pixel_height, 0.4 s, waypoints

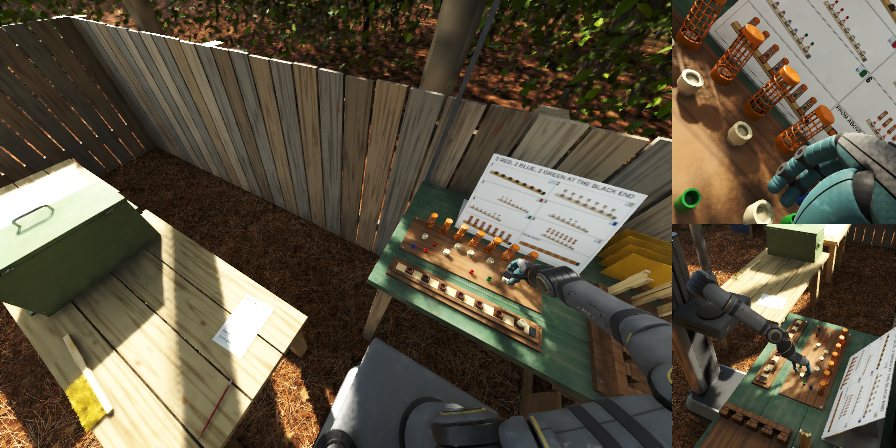R 573 680 333, 1 100 3, 52 -3 85, 28, tips 13 19 105, 20 60 105, 5 60 106. Base. Camera 724, 0 77 64, 100 0 0

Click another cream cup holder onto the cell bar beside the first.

R506277029500500500499t500501500i500500500m500500500 B500500501
